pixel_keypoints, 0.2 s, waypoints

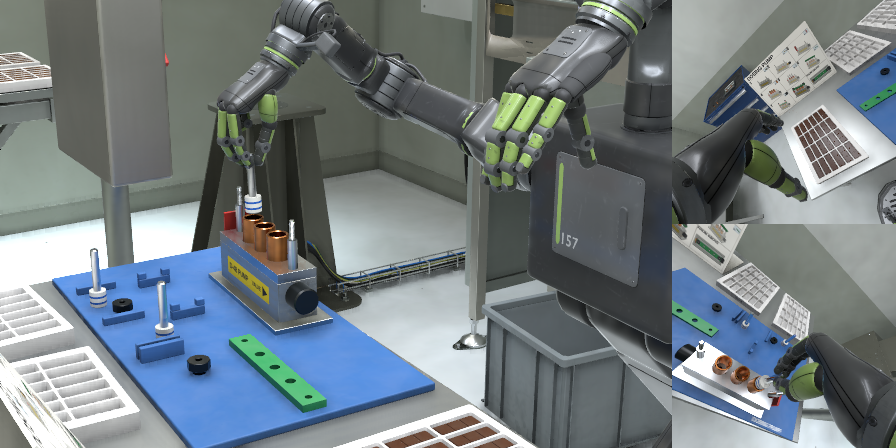R -124 -97 1559, 1 95 32, -88 16 -44, 3, tips 16 36 124, 23 53 125, 7 55 126, -10 43 56, -22 41 51. L 199 -57 1041, 1 95 32, 87 -17 46, 96, tips 15 12 123, 21 -106 124, 4 -106 125, -13 -107 122, -28 -104 102. Base. Camera 625, -1 -95 -32

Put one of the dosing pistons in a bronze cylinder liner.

R416285498421405499410407501t499512496i500497499m499491495r500500500l500500500 L709226500 B500501500
